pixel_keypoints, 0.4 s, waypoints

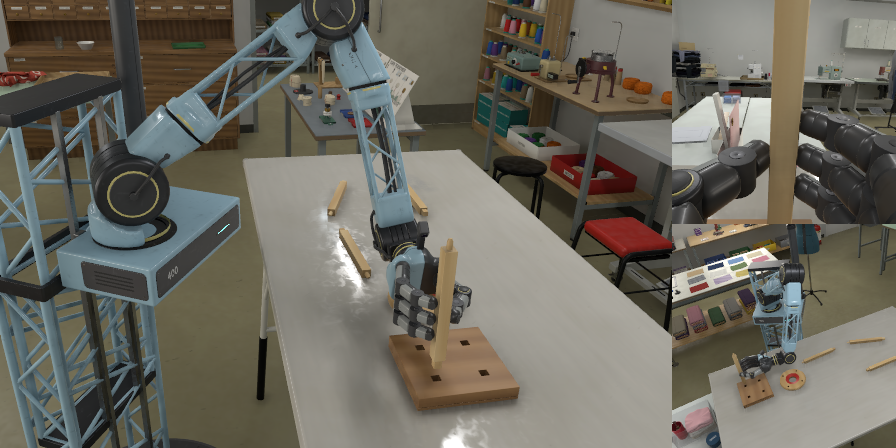R 171 149 1050, 16 43 -89, -99 5 -15, 16, tips 0 -21 175, 30 18 178, 0 18 178, -30 18 178. Camera 1683, 3 -90 -43

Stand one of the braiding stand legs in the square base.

R581590507607645507594647509t500519492i500490497m500490497r500490497
